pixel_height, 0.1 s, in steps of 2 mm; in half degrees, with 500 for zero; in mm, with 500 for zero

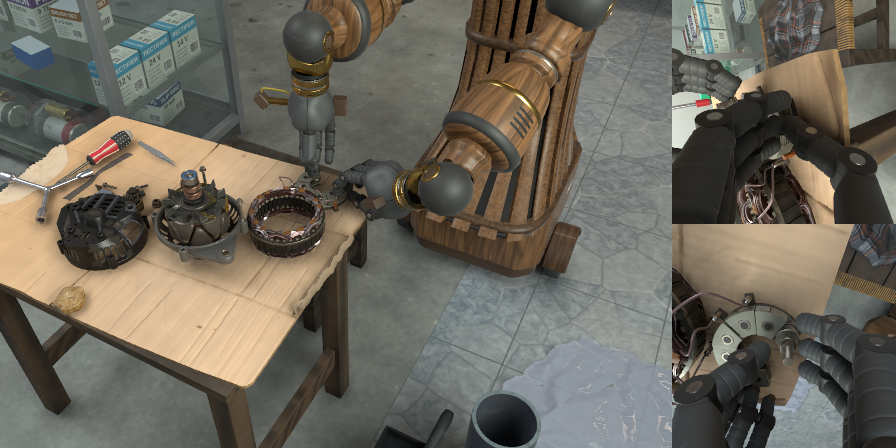R -52 694 914, 0 100 -1, 13 1 99, 22, tips 0 -20 145, 23 18 146, 0 19 147, -23 18 147. L 14 716 857, -55 54 64, 34 84 -42, 0, tips 0 7 144, 23 -4 146, 0 -7 147, -23 -9 148. Camera 1242, -1 68 74, 100 2 0

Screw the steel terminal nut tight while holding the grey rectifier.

R314161274500453500501t500500500i500500500m500500500r500500500 L352191262500500500500t500498500i500500500m500504499r500504498
